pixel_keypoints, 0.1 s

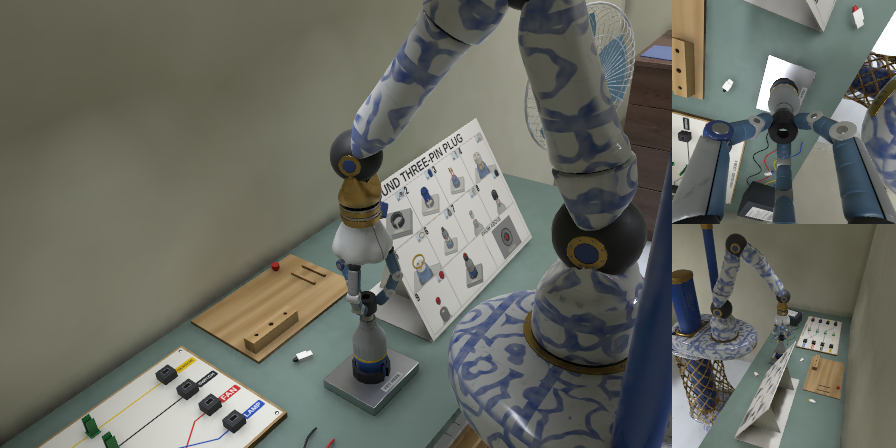R 49 119 1003, 8 86 51, 62 36 -70, 28, tips 0 -23 146, 18 10 146, -19 11 146. Base. Camera 795, -8 -86 -51

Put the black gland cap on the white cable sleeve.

R525515500523603495536617505t500515494i481490490m517489490 B500500500
